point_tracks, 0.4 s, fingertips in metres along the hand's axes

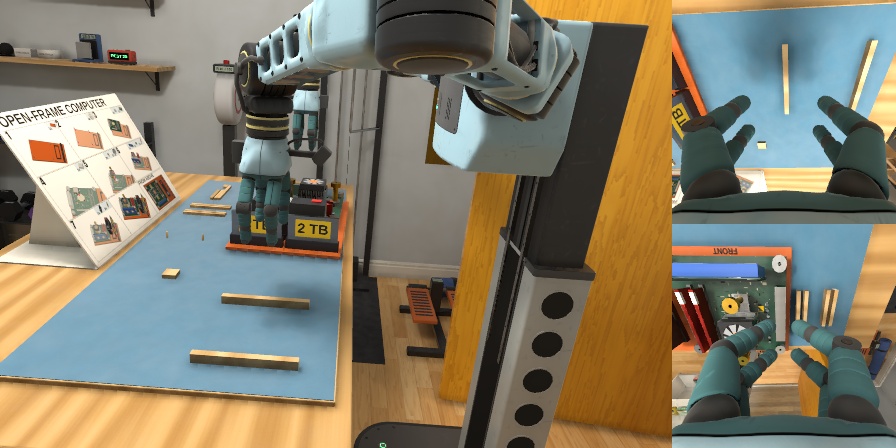R -79 -206 1185, -6 93 35, 6 -35 94, 15, tips 19 -16 131, 19 16 131, -19 15 131, -19 -16 131. L -106 1 695, -7 93 36, -8 36 -93, 69, tips 19 43 131, 19 -43 131, -19 -42 131, -19 43 131. Base. Camera 396, 6 -93 -35
0: (306.1, 94.1, 1.143)
1: (303.3, 143.8, 1.169)
2: (305.0, 141.2, 1.202)
3 thumb: (0.019, -0.016, 0.131)
4 index: (0.019, 0.016, 0.131)
5 middle: (-0.019, 0.015, 0.131)
6 ring: (-0.019, -0.016, 0.131)
10: (266.2, 144.1, 0.651)
11: (257.5, 234.7, 0.653)
12: (271.0, 213.4, 0.736)
13 thumb: (0.019, 0.043, 0.131)
14 index: (0.019, -0.043, 0.131)
15 middle: (-0.019, -0.042, 0.131)
16 ring: (-0.019, 0.043, 0.131)
base: (0.000, 0.000, 0.000)

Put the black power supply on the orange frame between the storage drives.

0: (306.2, 94.1, 1.142)
1: (303.4, 143.8, 1.168)
2: (305.1, 141.2, 1.201)
5 middle: (-0.019, 0.016, 0.131)
10: (250.9, 158.8, 0.559)
11: (241.1, 264.3, 0.560)
12: (258.6, 236.6, 0.643)
15 middle: (-0.019, -0.043, 0.131)
